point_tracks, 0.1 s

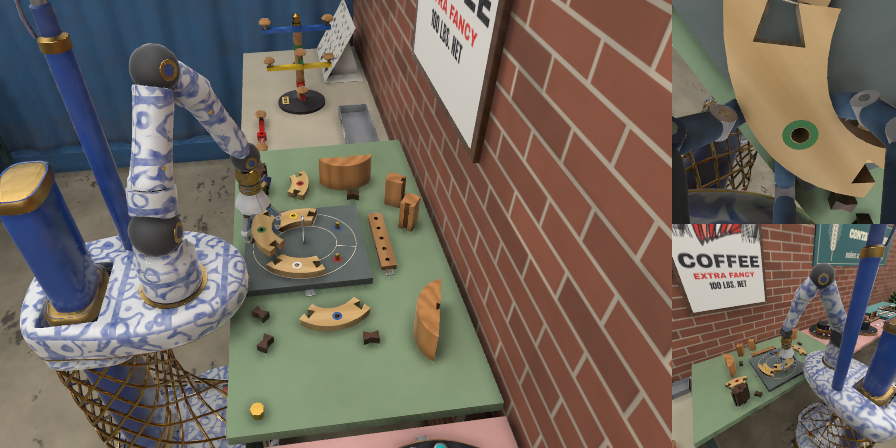R -223 20 1443, 2 75 66, 64 50 -59, 63, tips 0 -37 145, 40 22 146, -30 19 145. Base. Camera 1068, -2 -74 -67
0: (251.0, 196.9, 1.364)
1: (248.5, 222.8, 1.467)
2: (264.5, 237.7, 1.419)
3: (0.000, -0.037, 0.145)
4: (0.040, 0.022, 0.146)
5: (-0.030, 0.019, 0.145)
base: (0.000, 0.000, 0.000)

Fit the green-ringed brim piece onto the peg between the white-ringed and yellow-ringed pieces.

0: (251.0, 201.0, 1.379)
1: (250.5, 227.0, 1.479)
2: (262.0, 239.9, 1.438)
3: (0.001, -0.027, 0.143)
4: (0.016, 0.007, 0.139)
5: (-0.017, 0.018, 0.142)
